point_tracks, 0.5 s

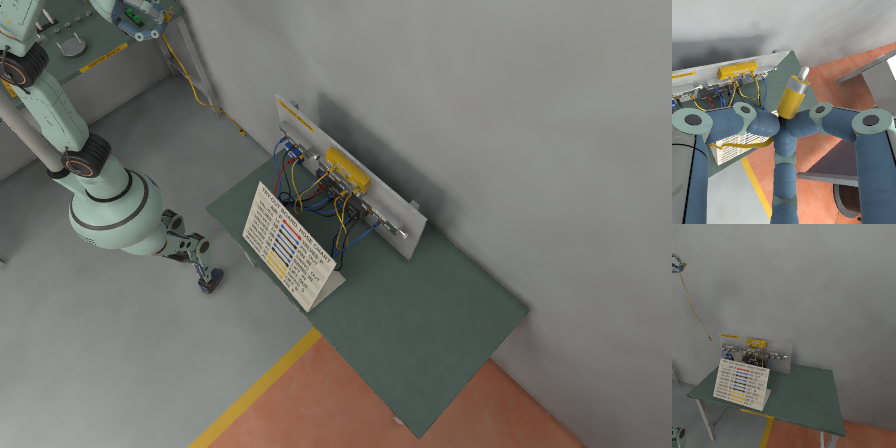R -381 -438 909, 83 37 41, -11 84 -53, 0, tips 0 -13 132, 10 5 132, 0 1 133. Base. Camera 2278, -2 -43 -90
0: (107.1, -5.3, 0.860)
1: (165.7, 24.2, 0.915)
2: (162.7, 29.5, 0.904)
3: (0.000, -0.013, 0.132)
4: (0.010, 0.005, 0.132)
5: (0.000, 0.001, 0.133)
base: (0.000, 0.000, 0.000)

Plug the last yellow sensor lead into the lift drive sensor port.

0: (107.1, -4.7, 0.859)
1: (165.8, 24.8, 0.914)
2: (162.9, 30.0, 0.904)
3: (0.000, -0.005, 0.127)
4: (-0.001, 0.000, 0.124)
5: (0.010, -0.006, 0.124)
base: (-0.089, -0.067, 0.255)
